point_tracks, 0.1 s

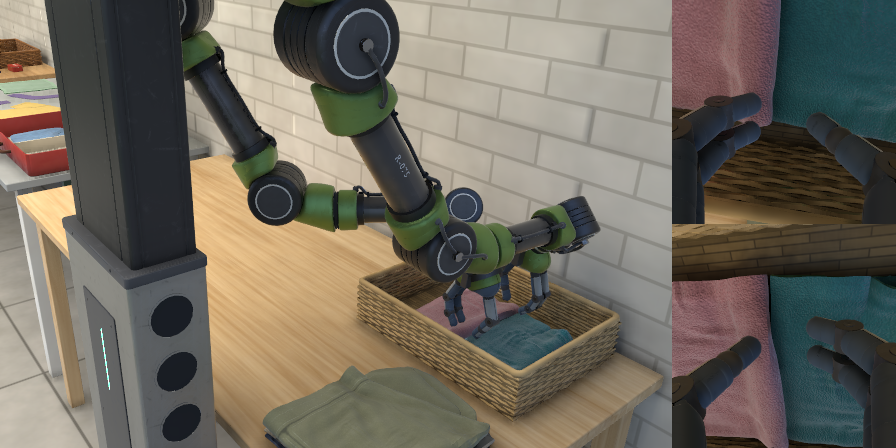R 377 158 1382, -9 87 49, 62 43 -66, 33, tips 0 -25 146, 12 24 146, -12 24 146. L 257 195 1293, -9 87 48, 62 43 -66, 33, tips 0 25 145, 12 -24 146, -12 -24 146. Base. Camera 777, 2 -91 -41
0: (529.3, 250.1, 1.323)
1: (506.2, 292.7, 1.399)
2: (526.3, 305.5, 1.364)
3: (0.000, -0.025, 0.146)
4: (0.012, 0.024, 0.146)
5: (-0.012, 0.024, 0.146)
10: (478.5, 271.6, 1.236)
11: (476.7, 330.3, 1.276)
12: (456.6, 316.1, 1.311)
13: (0.000, 0.025, 0.145)
14: (0.012, -0.024, 0.146)
15: (-0.012, -0.024, 0.146)
base: (0.000, 0.000, 0.000)

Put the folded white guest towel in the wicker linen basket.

0: (527.7, 240.0, 1.320)
1: (506.9, 285.4, 1.392)
2: (527.4, 296.8, 1.356)
10: (476.7, 260.9, 1.232)
11: (477.6, 321.1, 1.268)
12: (457.2, 308.2, 1.304)
13: (0.000, 0.026, 0.145)
14: (0.012, -0.025, 0.146)
15: (-0.012, -0.025, 0.146)
